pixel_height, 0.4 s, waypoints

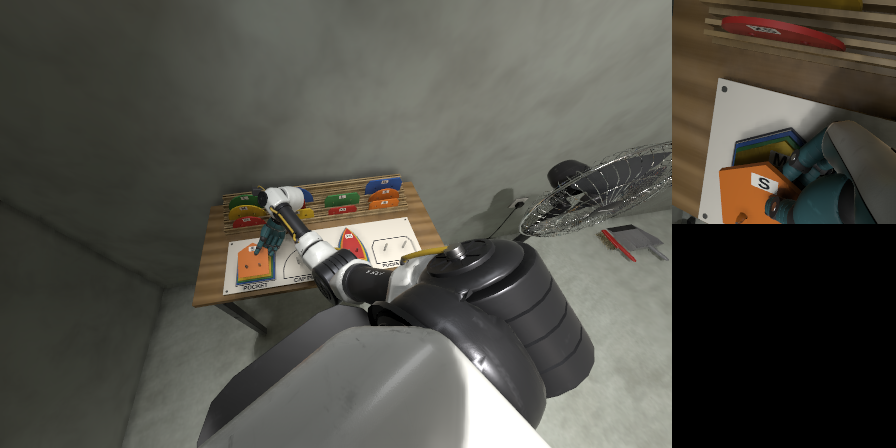R -265 680 363, -45 38 -81, -20 84 51, 1, tips 16 40 125, 21 57 127, 3 54 126, -13 51 122, -28 50 109. Base. Head -37 55. Camera 727, 0 82 57, 100 0 0

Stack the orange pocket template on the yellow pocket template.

R257251048500500500523t499489499i500509498m501514500r500515500l500512500 B500500500
